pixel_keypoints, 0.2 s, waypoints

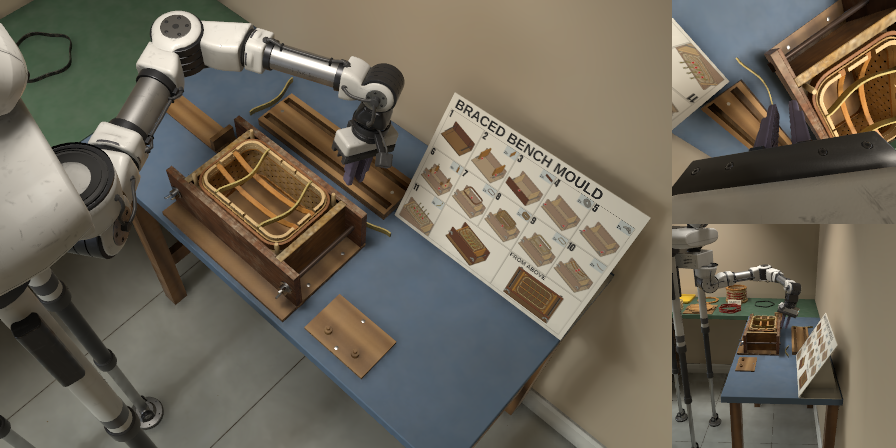R 35 -93 1370, -19 62 76, -86 27 -44, 15. Base. Camera 1264, -1 -54 -84

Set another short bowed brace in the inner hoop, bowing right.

R536377537529440531517450528 B500500500
